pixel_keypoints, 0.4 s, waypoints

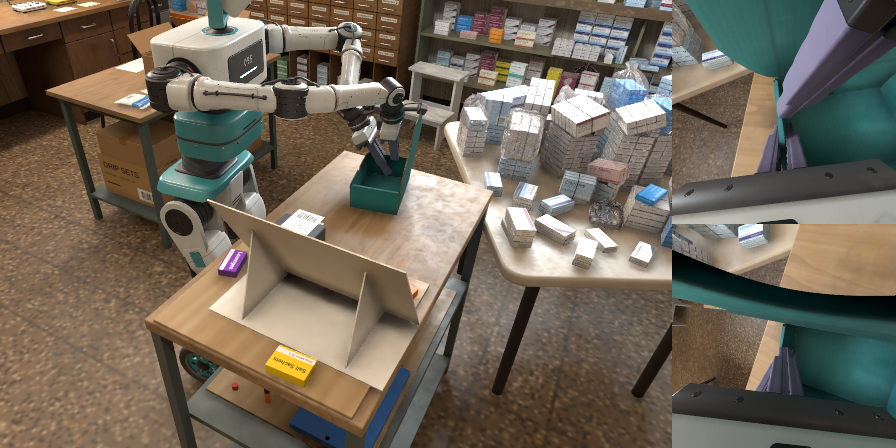R 183 -213 1566, 14 55 82, -26 82 -51, 0. L 167 -174 1615, 52 77 36, -28 55 -78, 8. Base. Camera 811, 3 -81 -58

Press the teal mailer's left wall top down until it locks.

R555370511557406510556413510 L531381506550428509550424504
